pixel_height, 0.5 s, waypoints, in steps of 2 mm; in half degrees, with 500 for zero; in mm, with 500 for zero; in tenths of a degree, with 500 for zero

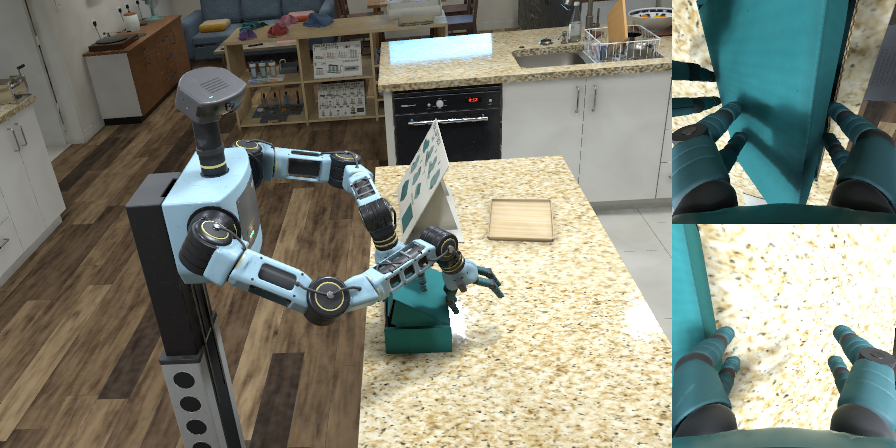R 252 960 1374, 43 87 24, 90 -41 -13, 100, tips 18 -58 131, 19 58 131, -19 58 131, -19 -59 131. L 77 941 1410, 25 97 -2, -96 25 7, 85, tips 19 51 131, 19 -50 131, -19 -50 131, -19 51 130. Base. Camera 1969, -5 46 88, 99 10 0

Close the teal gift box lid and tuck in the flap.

R475295504500500500501t500500500i500500500r500500500 L402292506501500513479t500493501i500513501m500513501r500488501 B500500500
